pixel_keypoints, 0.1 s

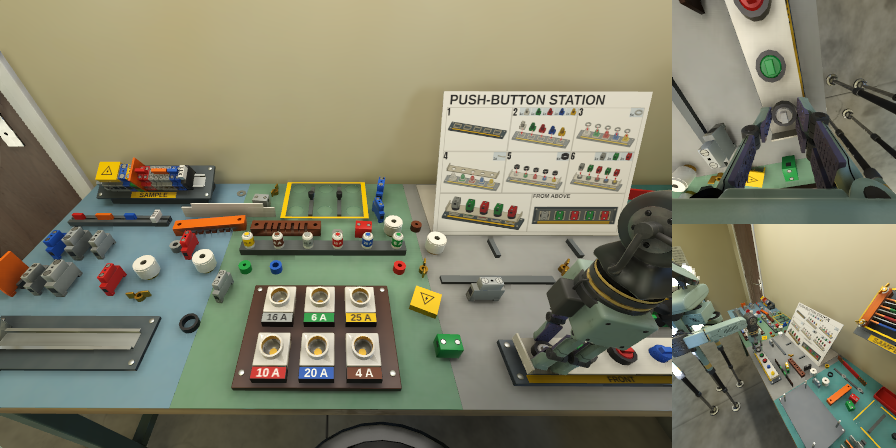R 310 180 433, -1 72 69, -25 67 -70, 32. Base. Camera 484, 0 -73 -69

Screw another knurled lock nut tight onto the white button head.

R760615501705652510716716488 B500500500
